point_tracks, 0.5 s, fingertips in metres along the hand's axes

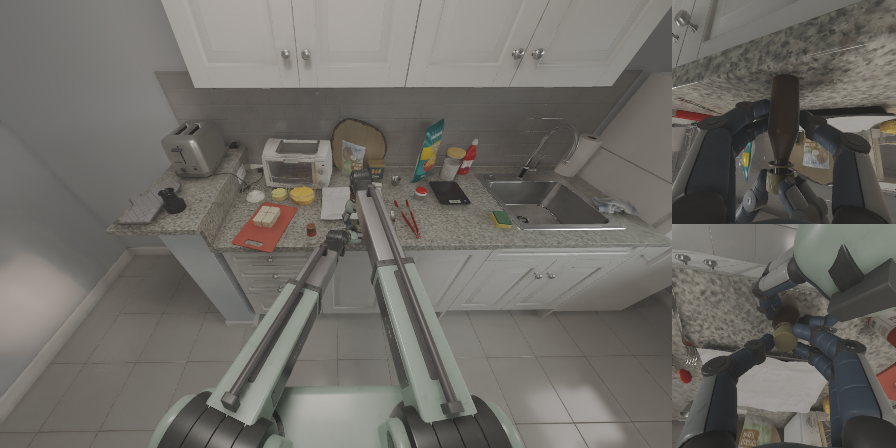R 80 -6 960, -1 61 79, -97 17 -14, 17, tips 0 -18 145, 12 17 146, -12 16 146. L 76 45 1007, 30 -3 95, -92 -28 28, 26, tips 0 22 145, 12 -21 147, -12 -22 146. Camera 1689, 0 -72 -70
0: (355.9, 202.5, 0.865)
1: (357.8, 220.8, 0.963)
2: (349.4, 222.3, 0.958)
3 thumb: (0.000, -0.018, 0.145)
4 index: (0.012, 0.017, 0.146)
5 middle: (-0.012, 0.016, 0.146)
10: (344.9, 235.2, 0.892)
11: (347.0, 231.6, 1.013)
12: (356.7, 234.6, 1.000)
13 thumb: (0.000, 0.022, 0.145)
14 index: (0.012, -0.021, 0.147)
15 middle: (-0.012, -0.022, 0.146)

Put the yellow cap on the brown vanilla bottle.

0: (355.8, 199.7, 0.878)
1: (360.0, 220.6, 0.967)
2: (347.8, 222.6, 0.958)
3 thumb: (0.000, -0.028, 0.145)
4 index: (0.012, 0.028, 0.146)
5 middle: (-0.012, 0.027, 0.146)
10: (344.9, 235.2, 0.892)
11: (348.5, 232.0, 1.011)
12: (355.1, 234.0, 1.002)
13 thumb: (0.000, 0.011, 0.141)
14 index: (0.012, -0.013, 0.144)
15 middle: (-0.012, -0.013, 0.144)
